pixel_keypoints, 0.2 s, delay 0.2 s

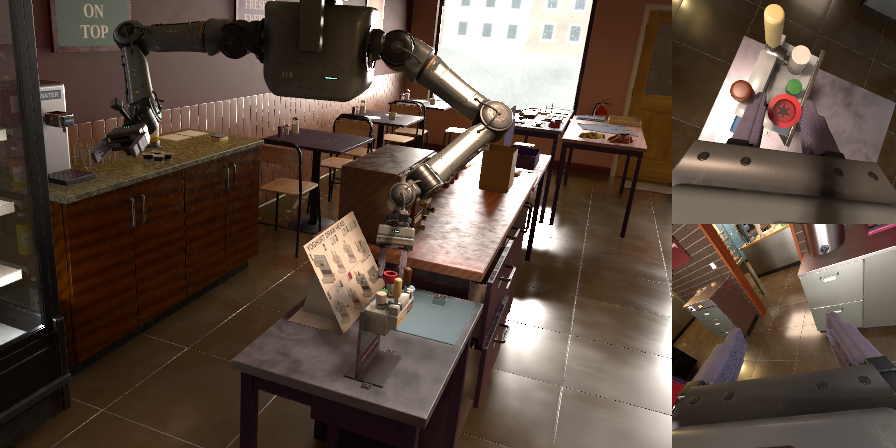R -562 -180 1552, -8 53 -84, -98 12 16, 94. L 140 128 1563, -15 95 -29, -98 -11 16, 41. Base. Camera 860, 6 -95 -32

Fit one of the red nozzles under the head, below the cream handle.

L559511509542572500565576500 B500500500
